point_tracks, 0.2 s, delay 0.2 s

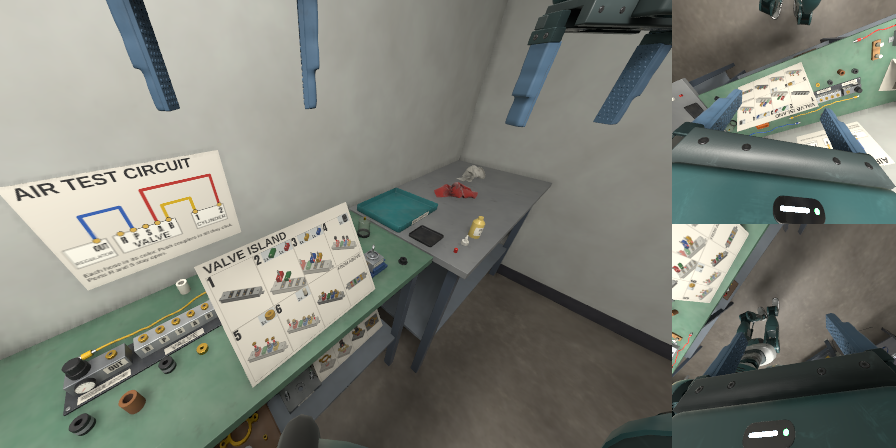R 265 -127 258, 0 83 55, 99 -7 11, 110. L -84 -113 194, 0 83 55, -99 7 -11, 110. Base. Camera 1437, 0 -83 -55
0: (645.7, -43.1, 0.191)
1: (514.2, 113.3, 0.251)
2: (613.7, 111.4, 0.265)
10: (187.2, -151.8, 0.127)
11: (156.9, 93.3, 0.187)
12: (313.3, 92.0, 0.201)
base: (0.000, 0.000, 0.000)

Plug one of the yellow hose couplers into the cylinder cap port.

0: (645.5, -43.1, 0.191)
1: (514.3, 113.3, 0.251)
2: (613.9, 111.3, 0.265)
10: (187.5, -151.5, 0.127)
11: (157.3, 93.5, 0.187)
12: (313.6, 92.1, 0.201)
base: (0.039, 0.020, -0.151)
